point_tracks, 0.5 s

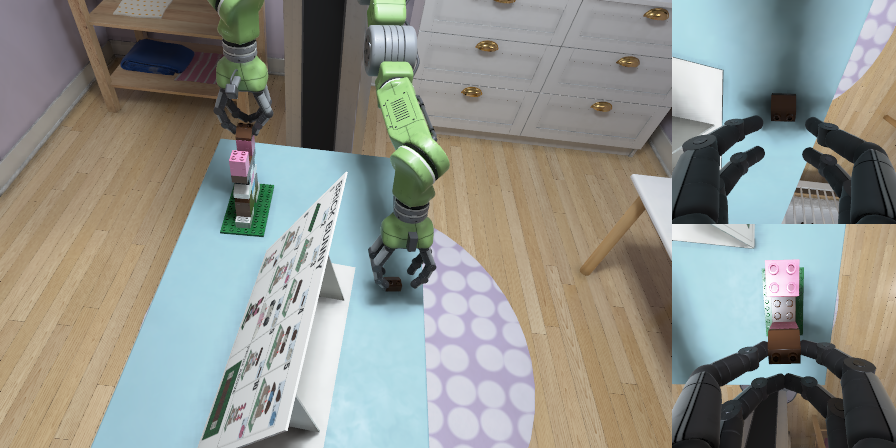R -183 -206 931, -7 67 74, -100 -9 -2, 24, tips 18 -19 145, 18 21 146, -18 5 141, -18 -5 141. L 122 101 883, -5 79 61, 100 -1 9, 43, tips 18 29 147, 18 -29 147, -18 -29 147, -18 29 146. Base. Camera 1498, 7 -66 -75
0: (240.9, 68.8, 0.842)
1: (256.4, 123.6, 0.932)
2: (234.8, 121.6, 0.931)
3: (0.018, -0.019, 0.145)
4: (0.018, 0.021, 0.146)
5: (-0.018, 0.005, 0.141)
6: (-0.018, -0.005, 0.141)
10: (406.5, 226.0, 0.811)
11: (413.2, 274.4, 0.886)
12: (381.6, 274.9, 0.880)
13: (0.018, 0.029, 0.147)
14: (0.018, -0.029, 0.147)
15: (-0.018, -0.029, 0.147)
16: (-0.018, 0.029, 0.146)
base: (0.000, 0.000, 0.000)

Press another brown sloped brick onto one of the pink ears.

0: (241.4, 69.2, 0.843)
1: (257.8, 123.9, 0.933)
2: (233.9, 121.5, 0.932)
3: (0.018, -0.023, 0.146)
4: (0.018, 0.024, 0.146)
5: (-0.018, 0.008, 0.141)
6: (-0.018, -0.008, 0.141)
10: (402.6, 239.2, 0.834)
11: (407.8, 285.3, 0.909)
12: (380.4, 285.8, 0.904)
13: (0.018, 0.024, 0.147)
14: (0.018, -0.024, 0.147)
15: (-0.018, -0.023, 0.147)
16: (-0.018, 0.024, 0.146)
